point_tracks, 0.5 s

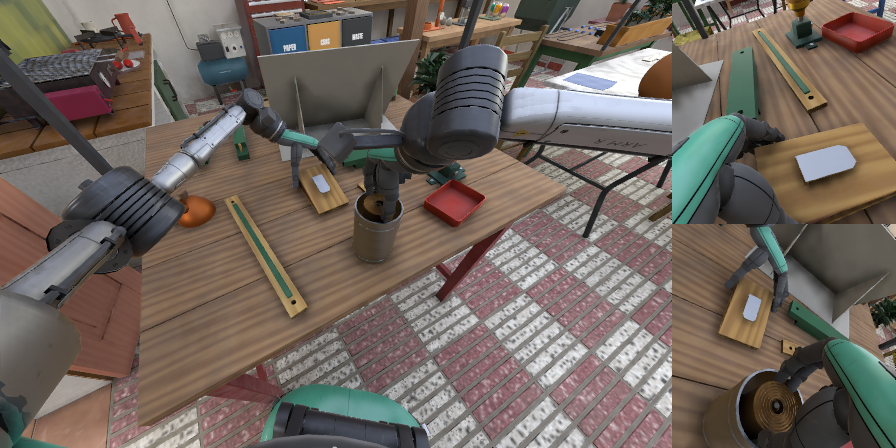R 76 -41 395, 4 65 76, -19 -74 64, 47, tips 16 14 125, 24 77 126, 6 77 126, -10 43 56, -22 42 51. L -59 -129 621, 21 85 48, -88 38 -29, 96, tips 15 10 124, 21 -103 125, 4 -103 125, -12 -104 122, -28 -103 103. Base. Head 9 40. Camera 425, -3 -64 -77
0: (388.3, 134.0, 0.304)
1: (385.5, 213.2, 0.374)
2: (373.1, 186.9, 0.417)
3: (0.016, 0.014, 0.125)
4: (0.024, 0.077, 0.126)
5: (0.006, 0.077, 0.126)
6: (-0.010, 0.043, 0.056)
7: (-0.022, 0.042, 0.051)
10: (300.9, 129.5, 0.564)
11: (293.7, 182.6, 0.605)
12: (332.2, 169.0, 0.638)
13: (0.015, 0.010, 0.124)
14: (0.021, -0.103, 0.125)
15: (0.004, -0.103, 0.125)
16: (-0.012, -0.104, 0.122)
17: (-0.028, -0.103, 0.103)
base: (0.000, 0.000, 0.000)
head: (0.151, 0.701)

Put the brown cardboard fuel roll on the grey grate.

0: (388.2, 134.3, 0.305)
1: (386.3, 215.1, 0.372)
2: (372.3, 185.5, 0.420)
3: (0.016, 0.010, 0.125)
4: (0.024, 0.082, 0.126)
5: (0.006, 0.081, 0.126)
6: (-0.010, 0.041, 0.056)
7: (-0.021, 0.042, 0.051)
10: (301.0, 129.5, 0.564)
11: (296.7, 181.6, 0.607)
12: (329.5, 169.9, 0.636)
13: (0.015, 0.000, 0.125)
14: (0.021, -0.092, 0.125)
15: (0.004, -0.093, 0.125)
16: (-0.012, -0.094, 0.122)
17: (-0.028, -0.097, 0.106)
head: (0.150, 0.698)
